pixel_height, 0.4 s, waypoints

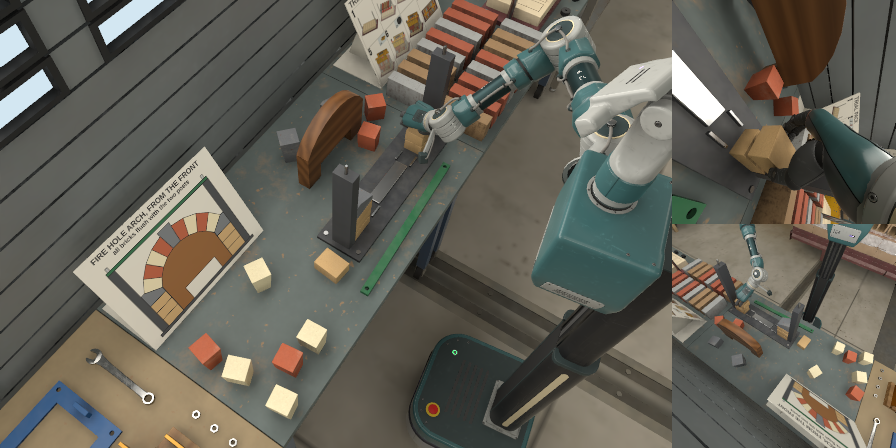R 249 1263 1076, 30 85 45, -83 0 55, 50, tips 15 14 125, 23 79 126, 6 79 125, -11 43 56, -22 42 51. Base. Camera 1369, 0 86 51, 100 -1 0

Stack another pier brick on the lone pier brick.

R420127091497501502486t502539488i498479496m499480494r501499499l501499500 B500500500
